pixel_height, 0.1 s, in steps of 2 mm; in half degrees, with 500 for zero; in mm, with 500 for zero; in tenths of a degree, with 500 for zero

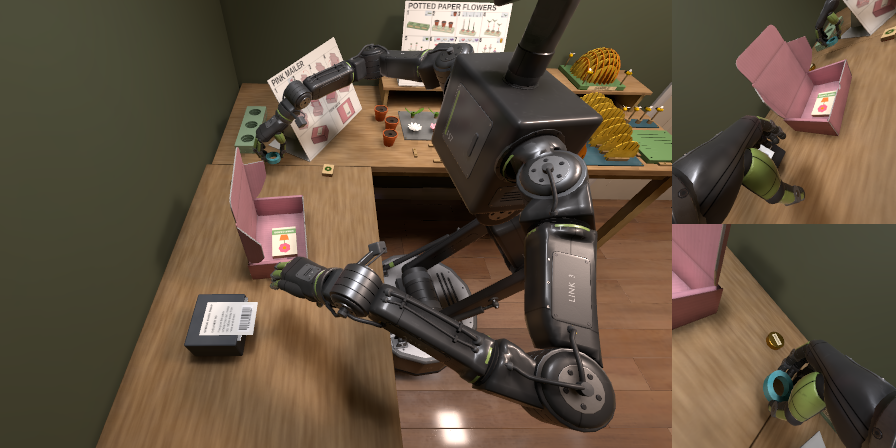R -201 679 848, -2 100 -1, -95 -3 -32, 40, tips 14 15 124, 21 70 126, 4 70 125, -12 63 122, -28 64 109. L -56 609 320, -13 99 10, 78 16 -61, 77, tips 15 -1 124, 21 -93 125, 4 -93 125, -13 -93 122, -27 -94 107. Base. Camera 1533, 2 77 63, 100 -2 0

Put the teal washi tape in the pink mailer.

R271144451500500500485t501509499i500493499m500497499r500500500 L303287462500500500501t500500500i500500500m500500500r500500500l500500500 B500500500
